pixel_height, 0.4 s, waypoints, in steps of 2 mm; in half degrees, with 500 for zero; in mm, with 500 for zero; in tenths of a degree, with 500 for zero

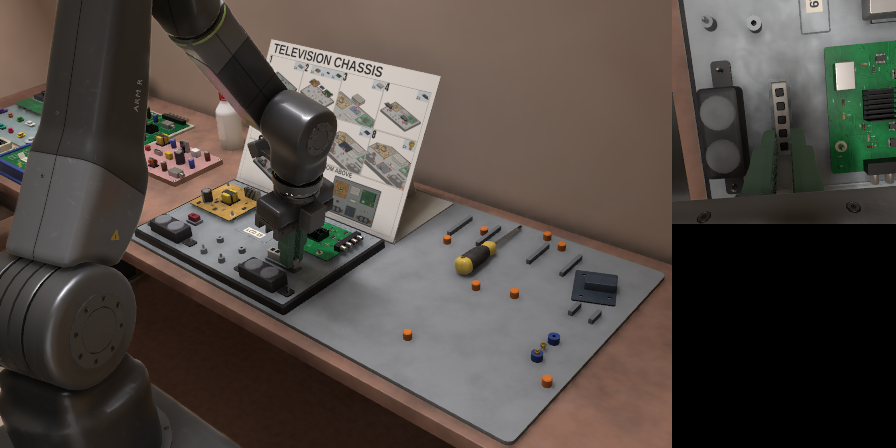R -109 604 957, -16 97 16, 68 -1 73, 10. Base. Camera 1355, -4 50 86, 100 7 0

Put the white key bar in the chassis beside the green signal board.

R290257373500500500497 B500500500
